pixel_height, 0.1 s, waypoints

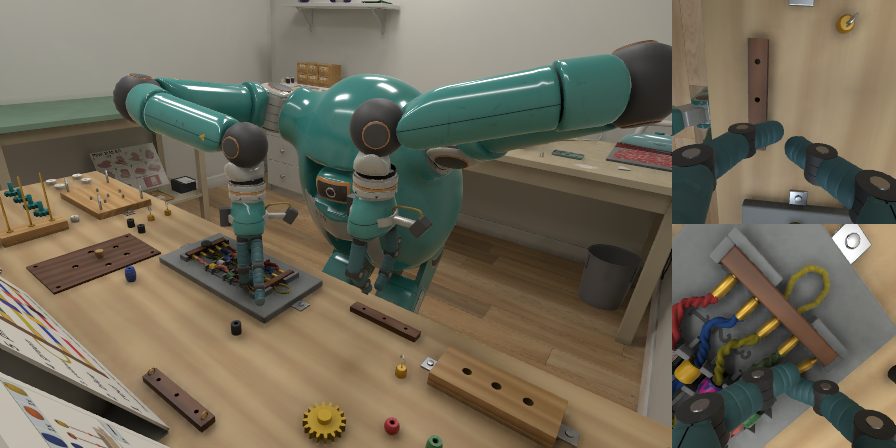R -133 403 633, 2 99 -11, 21 -11 -97, 37, tips 0 2 141, 12 104 128, -12 7 144. L 66 341 540, 4 100 6, -61 7 -79, 48, tips 0 9 145, 12 -9 146, -12 -103 128. Base. Camera 434, 2 42 91, 100 -4 0

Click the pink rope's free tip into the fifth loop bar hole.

R250278030500500500485t500512491i500500500m500485492 L369280093500500500501t500500500i500500500m500500500 B500500500
